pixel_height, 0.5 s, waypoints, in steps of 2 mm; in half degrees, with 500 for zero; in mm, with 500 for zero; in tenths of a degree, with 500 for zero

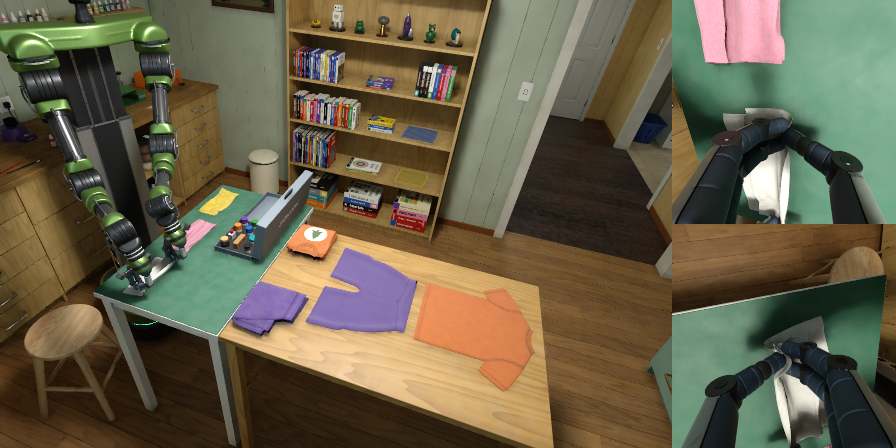R -643 1062 1034, -21 98 7, -89 -22 41, 0, tips 0 -6 142, 12 6 144, -12 4 144. L -572 1061 1192, -21 98 7, 89 22 -41, 0, tips 0 6 141, 12 -4 144, -12 -4 144. Base. Camera 1895, 3 58 81, 100 -6 0

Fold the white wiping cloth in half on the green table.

R142287413500500500501t500517491i500485493m500486493 L176259414500500500500t500485491i500513494m500514493 B500500500
